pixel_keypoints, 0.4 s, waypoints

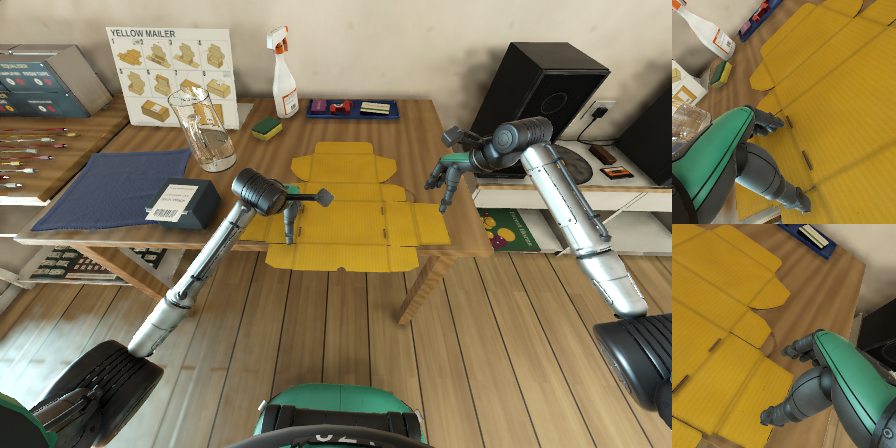R 244 -70 600, -18 74 65, -4 -67 74, 82, tips 15 0 125, 21 94 127, 4 99 126, -12 101 122, -27 96 106. L -104 -8 605, -2 63 78, -4 77 -63, 96, tips 15 11 123, 21 -103 125, 4 -105 125, -13 -106 122, -28 -103 103. Base. Head 3 43. Camera 1260, -1 -61 -79

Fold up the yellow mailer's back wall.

R638372528616458480594428501t500494499i500505498m500500500r500500500l499503498 L490466440491550454493489454t500500500i500498499m500500501r500500500l500500500 B500500500
